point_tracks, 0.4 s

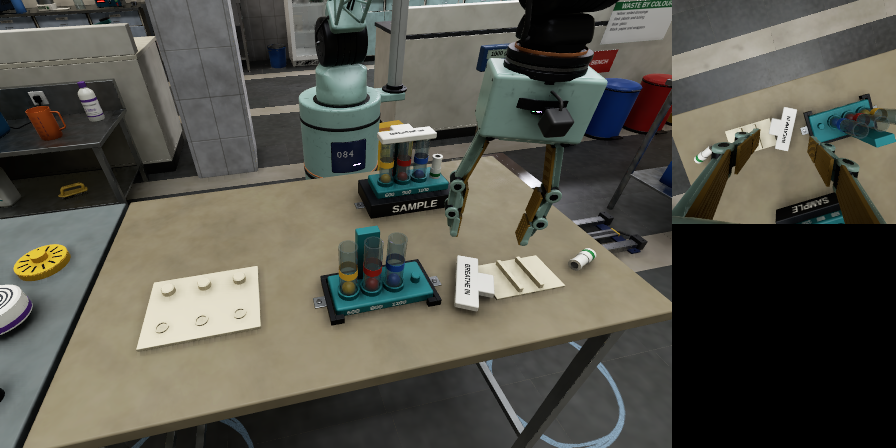R 249 1 570, 1 78 62, -98 -13 17, 93. Base. Camera 1369, -2 -79 -61
0: (511.6, 157.0, 0.496)
1: (526.3, 228.4, 0.561)
2: (452.8, 219.2, 0.580)
base: (0.000, 0.000, 0.000)

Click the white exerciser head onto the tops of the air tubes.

0: (505.2, 184.4, 0.524)
1: (521.0, 250.7, 0.586)
2: (450.5, 238.7, 0.612)
